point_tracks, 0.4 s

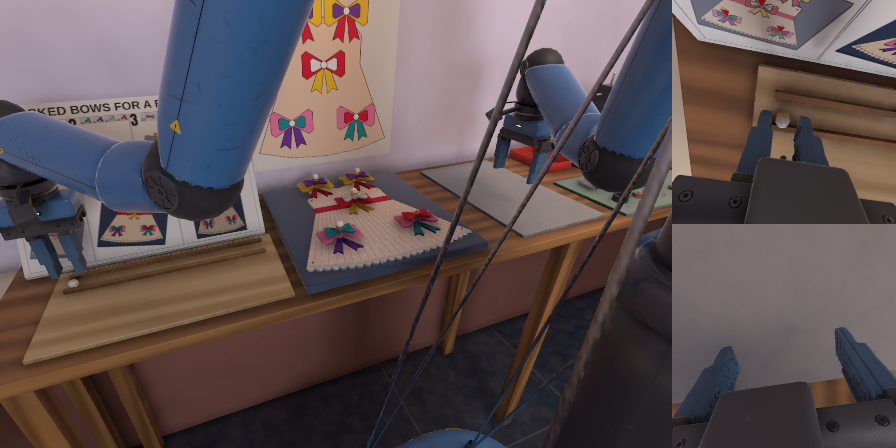R 424 -127 853, 1 87 50, 36 46 -81, 94. L -437 68 588, 2 86 50, 93 -19 30, 24. Base. Camera 389, -1 -87 -50
0: (527.8, 117.8, 0.793)
1: (497.3, 161.4, 0.899)
2: (534.3, 178.1, 0.807)
10: (34.1, 198.3, 0.527)
11: (81.6, 261.6, 0.594)
12: (50.4, 267.7, 0.581)
base: (0.000, 0.000, 0.000)

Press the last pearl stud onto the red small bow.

0: (528.0, 117.8, 0.793)
1: (497.4, 161.4, 0.899)
2: (534.4, 178.0, 0.807)
10: (41.2, 213.2, 0.540)
11: (86.9, 273.5, 0.607)
12: (56.4, 279.8, 0.594)
